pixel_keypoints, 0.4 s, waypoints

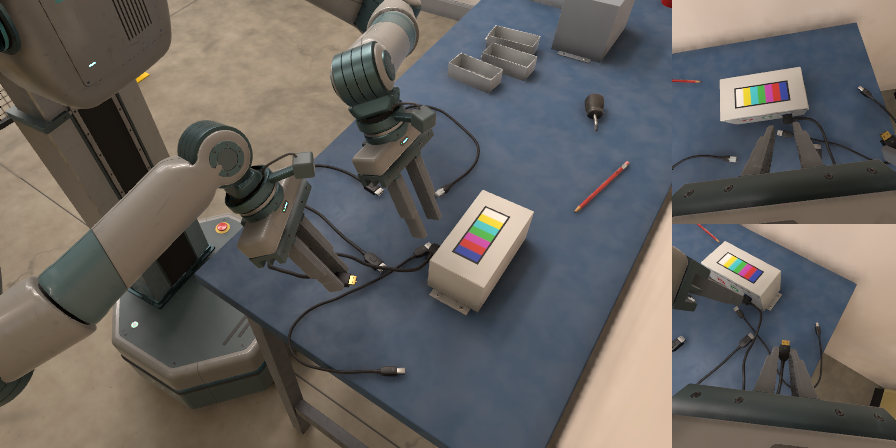R -1 75 758, 54 61 58, -22 77 -60, 19. L 141 -5 826, 41 75 52, -60 65 -47, 34. Camera 730, -8 -63 -77

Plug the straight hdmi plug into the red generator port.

R541379611568462596562474614 L600283625609392602631371591
